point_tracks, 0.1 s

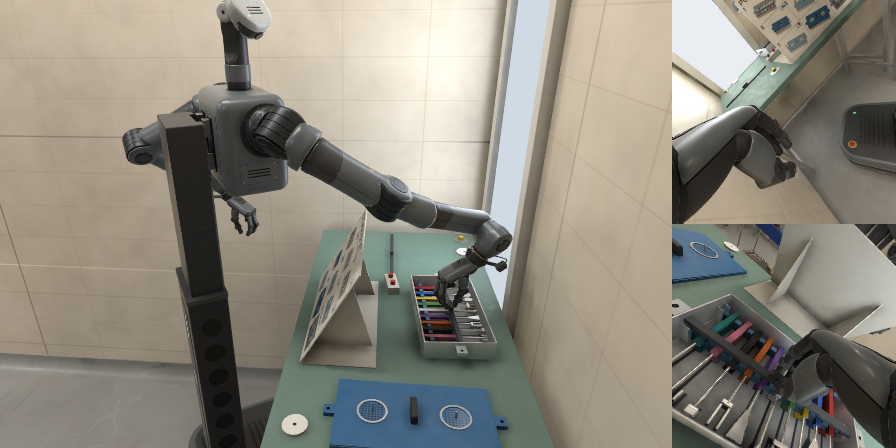R 325 222 1337, 0 93 38, -100 0 2, 6, tips 16 37 124, 25 60 125, 6 60 125, -14 43 57. L -345 27 1792, 1 91 41, -94 -13 32, 19, tips 17 -29 123, 25 -65 124, 6 -64 124, -13 -40 67. Base. Camera 810, -1 -91 -40
0: (454.0, 263.8, 1.291)
1: (454.8, 301.8, 1.336)
2: (445.5, 301.8, 1.337)
3: (0.016, 0.037, 0.124)
4: (0.025, 0.060, 0.125)
5: (0.006, 0.060, 0.125)
6: (-0.014, 0.043, 0.057)
10: (240.8, 200.5, 1.743)
11: (239.3, 229.4, 1.798)
12: (248.3, 230.8, 1.786)
13: (0.017, -0.029, 0.123)
14: (0.025, -0.065, 0.124)
15: (0.006, -0.064, 0.124)
16: (-0.013, -0.040, 0.067)
base: (0.000, 0.000, 0.000)

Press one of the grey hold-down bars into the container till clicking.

0: (453.7, 266.1, 1.294)
1: (453.5, 303.9, 1.339)
2: (446.4, 303.9, 1.340)
3: (0.019, 0.057, 0.116)
4: (0.024, 0.048, 0.121)
5: (0.006, 0.050, 0.120)
6: (-0.013, 0.043, 0.057)
10: (240.7, 200.5, 1.743)
11: (239.2, 229.4, 1.798)
12: (248.3, 230.8, 1.786)
16: (-0.013, -0.040, 0.066)
